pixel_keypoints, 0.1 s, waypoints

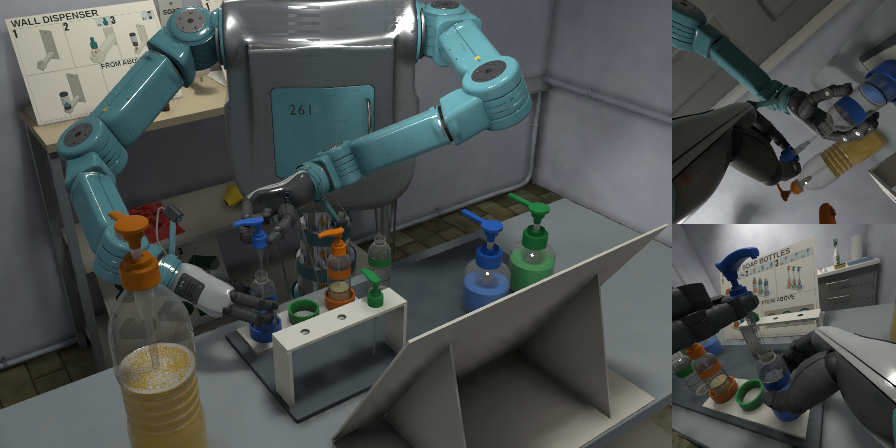R -115 121 1094, 71 25 65, 54 39 -74, 33, tips 15 22 124, 24 69 125, 7 69 125. L -112 20 1049, -8 56 -83, 100 3 -8, 9, tips 15 -30 124, 16 -63 125, 7 -45 62. Base. Camera 707, -2 -88 -48

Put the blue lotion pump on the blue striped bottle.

R360593500419608494431624506t501511498i499495499m500495499 L438489517432555519419555519t501489497i501510497m500500501 B500500500
